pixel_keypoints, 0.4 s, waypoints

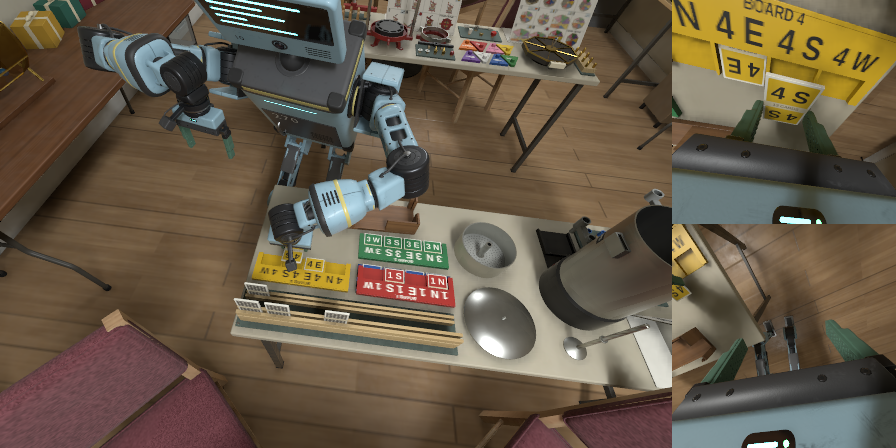R -342 -208 829, -6 56 83, -95 -29 12, 110. L -121 65 893, -3 32 95, -99 -13 1, 56. Base. Camera 833, 6 -56 -83

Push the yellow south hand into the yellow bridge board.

R361328500 L454526540450519542472523543
